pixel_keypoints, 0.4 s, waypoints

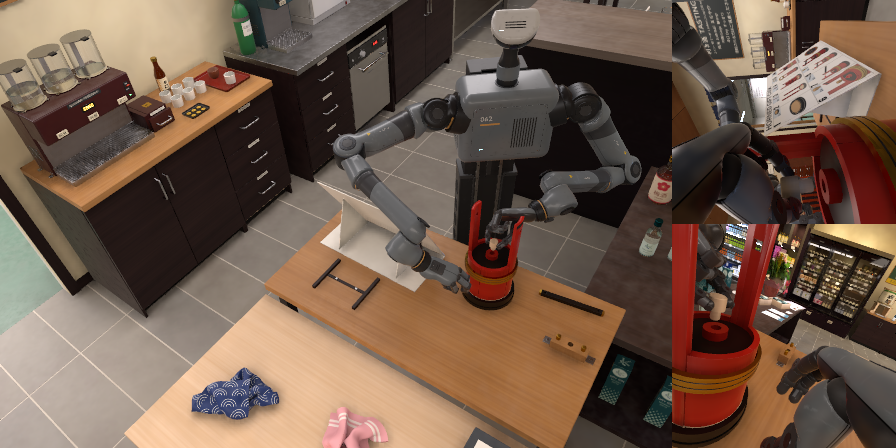R 349 175 1533, 39 53 76, 81 19 -55, 48, tips 17 14 123, 26 79 124, 6 79 124, -13 41 67. L 473 53 1538, -52 85 -5, 82 48 -32, 8, tips 17 -30 123, 25 -65 125, 6 -45 66, -13 -42 58. Base. Camera 1361, -12 -72 -68

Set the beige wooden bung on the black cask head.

Rt500500500i500500500r500500500 L674478500659532504652527503t501495499i500505499m500501501r500500500 B500500500
